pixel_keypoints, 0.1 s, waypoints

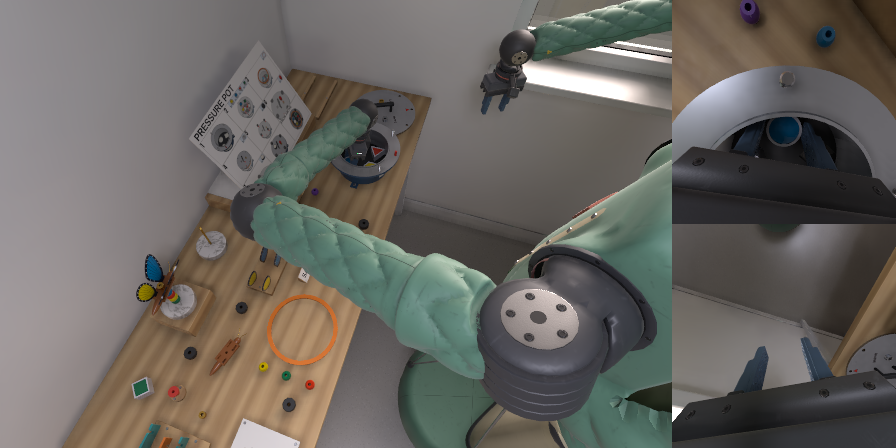R 484 -357 1223, 4 50 86, -98 18 -7, 47. L 45 -204 1315, -15 53 83, -18 -84 50, 49. Base. Camera 1073, -4 -50 -86

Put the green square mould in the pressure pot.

R668278500665323500645329500 L520351462509380465515405465 B500500500
